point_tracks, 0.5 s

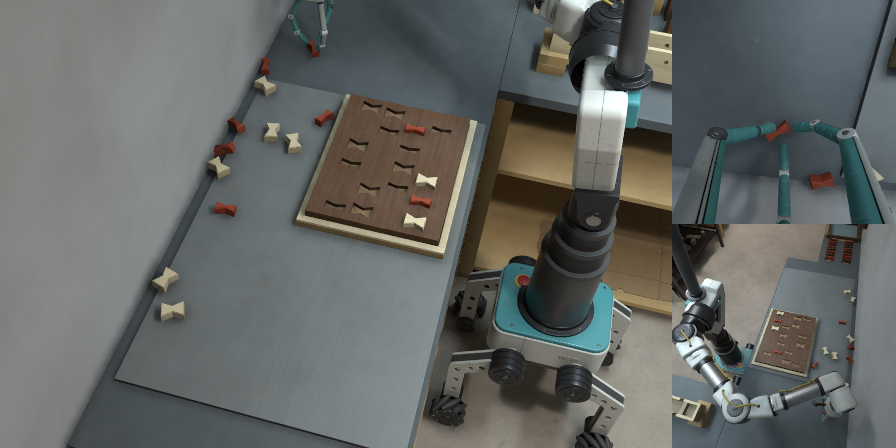R -53 -465 2198, -2 63 78, -62 60 -51, 29, tips 0 -21 200, 18 10 200, -18 11 200. Base. Camera 2259, 2 -63 -78
0: (314.2, 1.0, 2.105)
1: (320.1, 35.4, 2.210)
2: (308.0, 45.0, 2.185)
3: (0.000, -0.021, 0.200)
4: (0.018, 0.010, 0.200)
5: (-0.018, 0.011, 0.200)
base: (0.000, 0.000, 0.000)

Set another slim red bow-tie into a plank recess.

0: (314.6, 3.7, 2.112)
1: (320.5, 37.9, 2.218)
2: (308.2, 47.5, 2.193)
4: (0.018, 0.011, 0.200)
